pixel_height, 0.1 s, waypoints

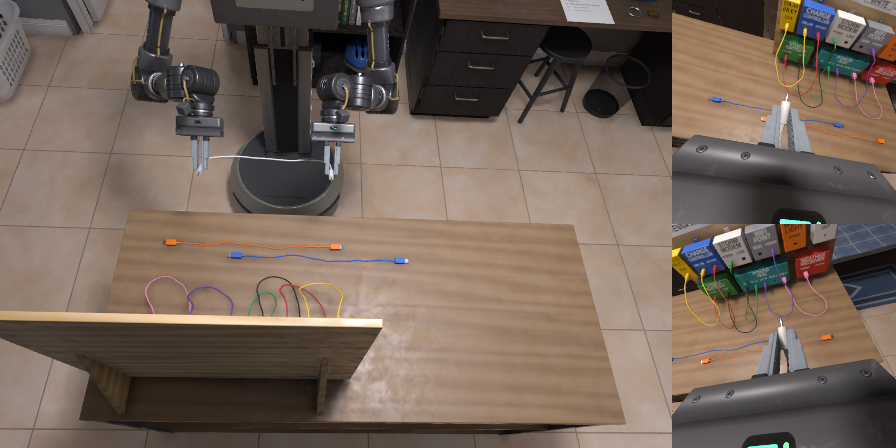R -284 988 667, 0 58 -82, -100 0 0, 12. L 54 987 666, 0 57 -82, -100 0 0, 12. Base. Camera 1261, 6 89 46, 100 -7 0

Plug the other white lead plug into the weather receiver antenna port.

R199164273500501500488 L330169274500500500489 B506500492
